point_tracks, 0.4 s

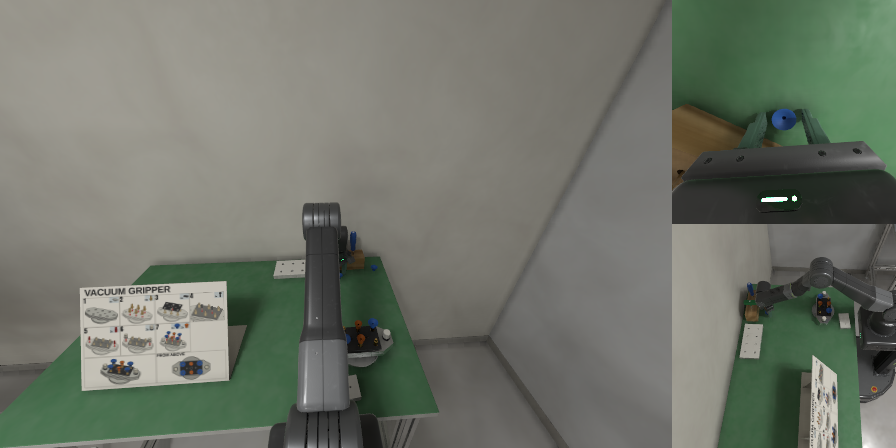R 14 241 1061, 0 87 49, -76 31 -56, 51. Base. Camera 1601, 0 -87 -49
0: (338.2, 253.5, 1.003)
1: (343.6, 270.7, 1.081)
2: (332.3, 277.3, 1.042)
base: (0.000, 0.000, 0.000)

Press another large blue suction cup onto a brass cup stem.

0: (338.3, 253.5, 1.003)
1: (340.5, 272.5, 1.070)
2: (335.6, 275.3, 1.053)
